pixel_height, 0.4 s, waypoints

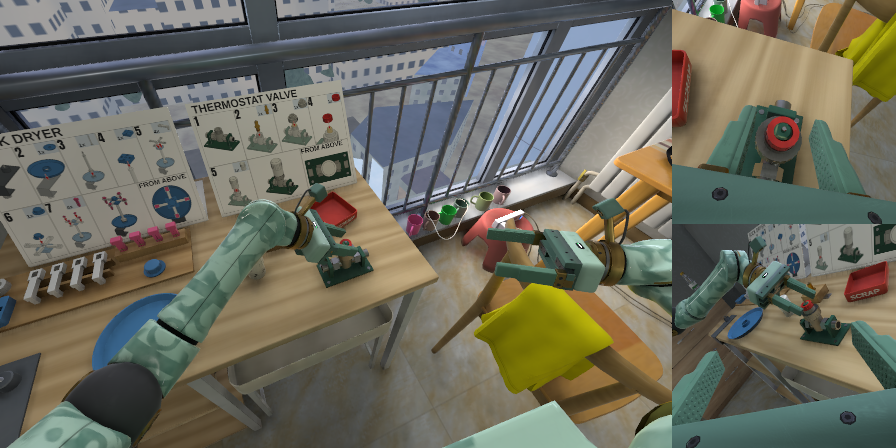R 275 389 296, -94 17 29, 33 34 88, 110. L 20 490 395, 69 64 33, 43 0 -90, 47. Camera 595, 0 74 67, 100 0 0

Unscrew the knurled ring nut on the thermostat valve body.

R498249205 L344241105500500500500
